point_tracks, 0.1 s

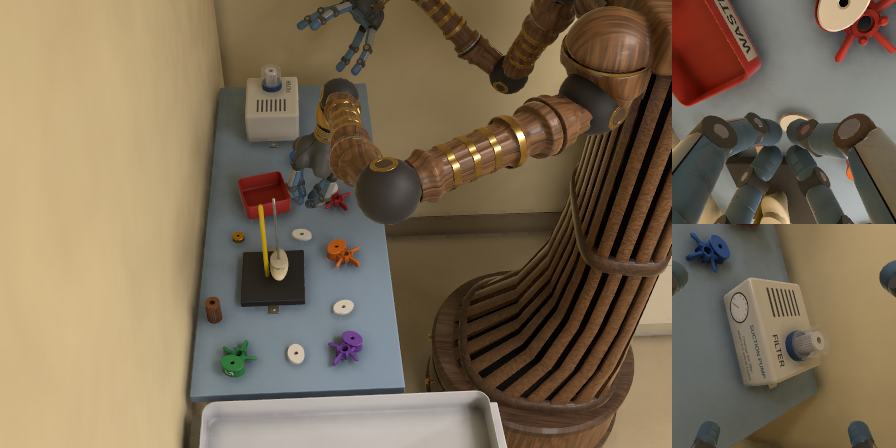R -19 -472 2067, -70 72 0, -65 -63 42, 195, tips 0 -110 179, 109 0 179, 0 109 179, -109 0 179. L -68 -63 1803, -27 71 66, 79 -23 57, 14, tips 0 17 179, 16 0 179, 0 -16 179, -16 0 179. Base. Camera 1328, 0 -71 -71
0: (359.4, 13.2, 2.067)
1: (354.8, 67.8, 2.022)
2: (302.2, 24.2, 2.112)
3: (0.000, -0.110, 0.179)
4: (0.109, 0.000, 0.179)
5: (0.000, 0.109, 0.179)
6: (-0.109, 0.000, 0.179)
10: (318.6, 156.1, 1.724)
11: (311.4, 194.1, 1.812)
12: (299.6, 197.2, 1.793)
13: (0.000, 0.017, 0.179)
14: (0.016, 0.000, 0.179)
15: (0.000, -0.016, 0.179)
16: (-0.016, 0.000, 0.179)
base: (0.000, 0.000, 0.000)

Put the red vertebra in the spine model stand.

0: (359.4, 13.2, 2.068)
1: (354.8, 67.8, 2.022)
2: (302.2, 24.2, 2.112)
10: (318.6, 156.2, 1.725)
11: (314.5, 193.3, 1.818)
12: (296.4, 198.0, 1.789)
13: (0.000, 0.030, 0.184)
14: (0.032, 0.000, 0.185)
15: (0.000, -0.030, 0.184)
16: (-0.036, 0.000, 0.186)
